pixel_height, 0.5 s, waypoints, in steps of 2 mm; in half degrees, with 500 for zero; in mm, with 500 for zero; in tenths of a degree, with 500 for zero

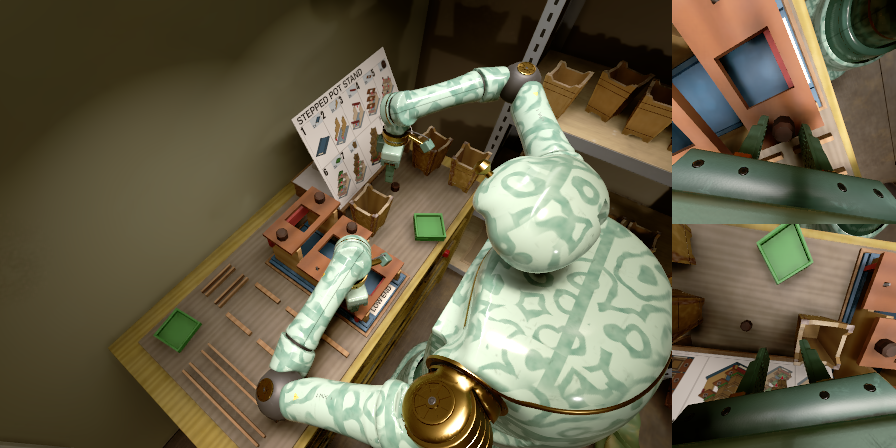R 132 737 691, 0 100 0, -30 0 -95, 43. L 13 840 359, 0 100 0, 23 0 -97, 43. Base. Camera 1739, -2 82 57, 100 3 0

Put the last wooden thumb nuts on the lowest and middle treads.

R392172486500451501497 L346301467500474500500 B500500500
